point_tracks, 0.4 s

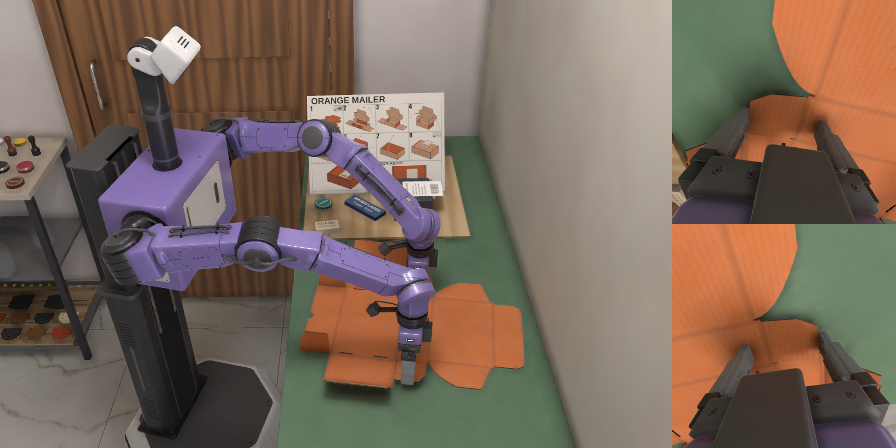R 166 316 1528, 1 86 51, -16 50 -85, 94. L 212 152 1743, 5 73 69, -16 68 -71, 94. Base. Camera 2000, -3 -80 -60
0: (410.5, 320.5, 1.467)
1: (409.9, 345.6, 1.576)
2: (406.3, 379.7, 1.479)
10: (418.4, 249.3, 1.661)
11: (415.1, 298.4, 1.703)
12: (418.2, 265.6, 1.784)
base: (0.000, 0.000, 0.000)

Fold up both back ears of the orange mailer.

0: (411.5, 305.7, 1.444)
1: (411.3, 323.7, 1.564)
2: (407.6, 362.3, 1.477)
10: (419.0, 236.2, 1.633)
11: (415.1, 289.2, 1.654)
12: (418.0, 261.5, 1.747)
